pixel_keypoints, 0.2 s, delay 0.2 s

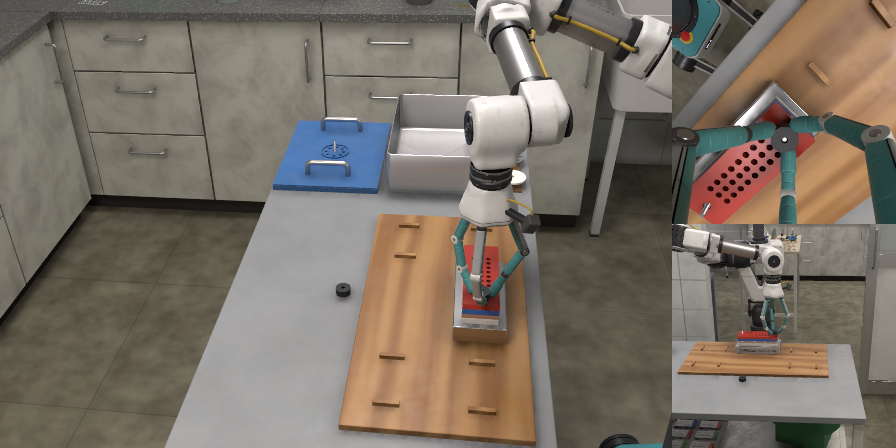R 230 106 1241, 5 83 56, -99 10 -6, 19, tips 0 -15 199, 16 4 199, -11 12 199. Camera 889, -4 -83 -56

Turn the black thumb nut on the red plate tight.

R649505500654598499633601500t501522492i464501487m517469487
